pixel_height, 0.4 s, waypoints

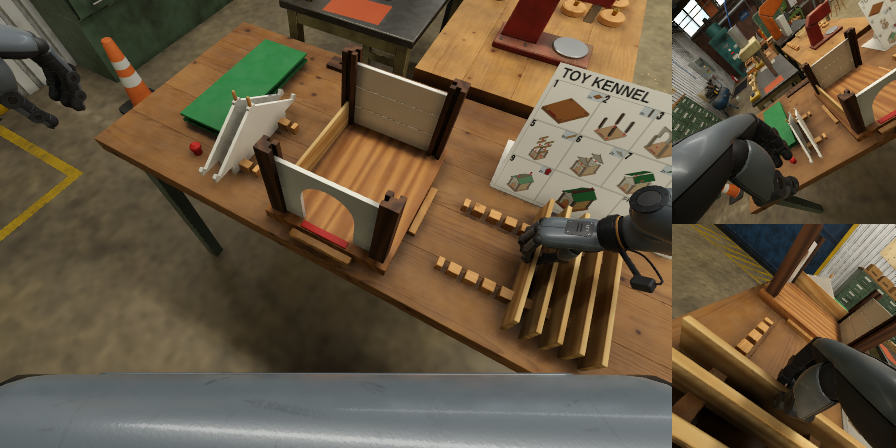R 416 625 278, 0 100 0, -87 0 50, 3, tips 16 37 123, 24 56 124, 6 57 125, -13 57 121. L -381 307 360, 0 100 0, -42 0 -91, 22, tips 17 -27 124, 25 -66 125, 6 -66 124, -14 -66 121. Base. Head 0 60. Camera 688, 0 87 50, 100 0 0

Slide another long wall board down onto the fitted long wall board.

R541250093500500500497t507543474i498478488m500487493r501492496 L058107381t500500500i500500500m500500500r500500500 B500500500 E500499
